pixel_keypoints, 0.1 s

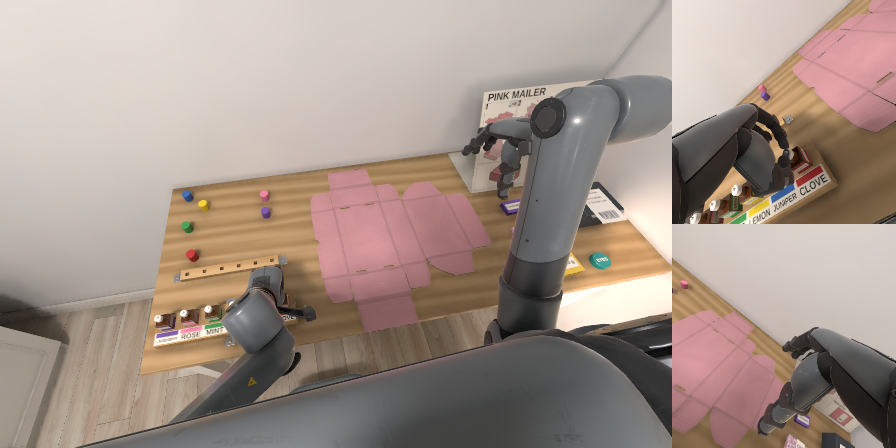R 291 -105 540, 0 56 83, -21 -81 54, 96, tips 17 -13 122, 29 106 123, 6 107 125, -18 107 121. L -135 166 655, -1 56 83, 18 82 -54, 2, tips 17 -31 108, 25 -55 109, 6 -45 64, -13 -42 57. Base. Camera 712, 0 -55 -83

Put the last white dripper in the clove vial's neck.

R683336500 L432574500442614497441596503t500501500i500499500m500500500r500501500 B500500500
